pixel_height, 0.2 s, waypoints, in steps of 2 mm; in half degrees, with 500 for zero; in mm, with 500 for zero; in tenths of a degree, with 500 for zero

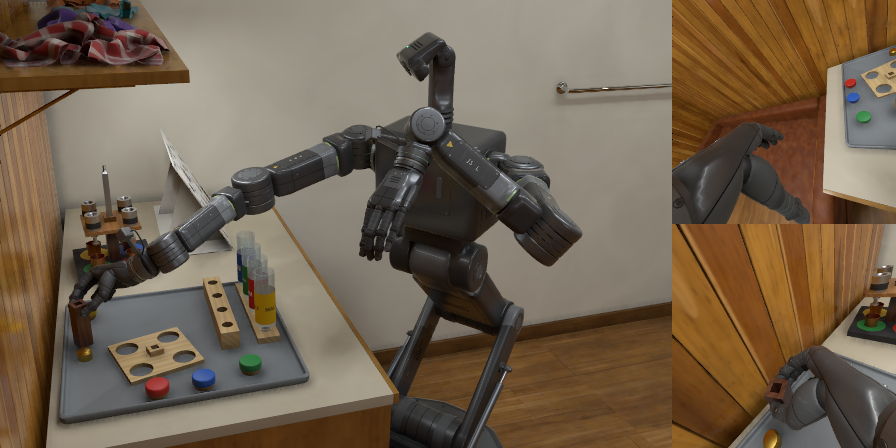R -533 743 1330, -54 64 -54, -71 0 71, 25, tips 15 24 124, 24 64 126, 6 64 125, -10 41 58, -21 40 53. L 96 531 1215, 0 100 0, 59 -1 81, 96, tips 15 12 123, 21 -106 124, 4 -106 125, -13 -107 122, -28 -104 102. Base. Camera 1665, 1 38 93, 100 -1 0

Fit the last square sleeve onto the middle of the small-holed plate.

R080287479500504500485t502522494i498488496m500490496r500500500l500501499 L382240567500500500500 B500500500
